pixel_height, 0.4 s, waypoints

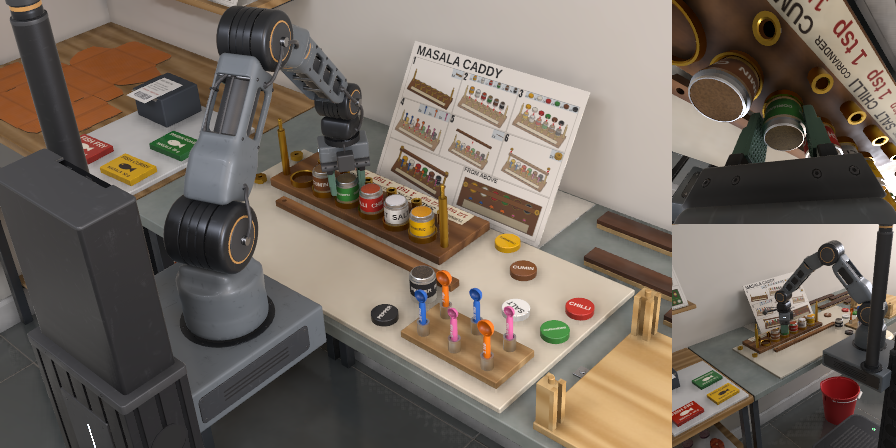R -72 1023 1699, 0 100 1, 99 0 10, 45. Base. Camera 1096, -5 55 83, 100 9 0

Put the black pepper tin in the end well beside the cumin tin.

R346181078500500500515 B500500500
